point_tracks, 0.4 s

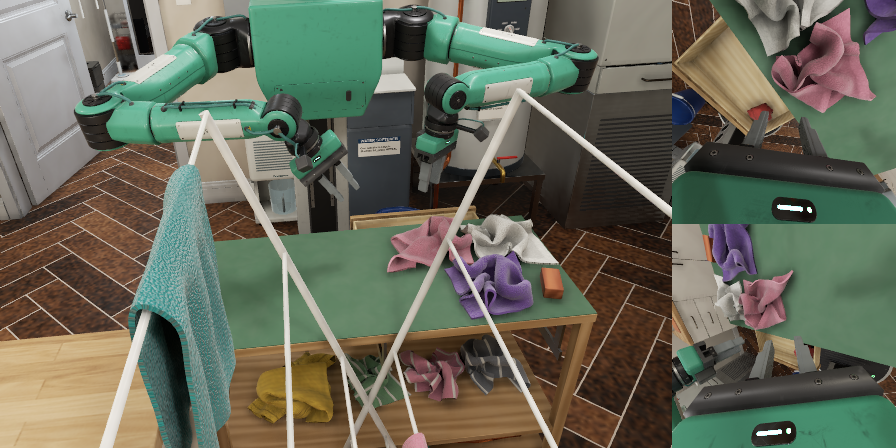R 21 -72 1130, 60 63 49, -77 61 16, 30. L 213 -96 1230, -8 84 54, -60 39 -70, 45. Base. Camera 1531, -4 -85 -53
0: (309.6, 148.7, 1.071)
1: (354.5, 181.2, 1.126)
2: (336.0, 196.0, 1.134)
10: (437.8, 132.1, 1.165)
11: (421.3, 185.8, 1.207)
12: (435.1, 176.2, 1.252)
base: (0.000, 0.000, 0.000)

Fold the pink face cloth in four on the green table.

0: (315.8, 154.2, 1.062)
1: (356.7, 188.9, 1.125)
2: (337.7, 205.5, 1.120)
10: (445.2, 135.9, 1.143)
11: (432.2, 191.2, 1.184)
12: (441.2, 180.4, 1.230)
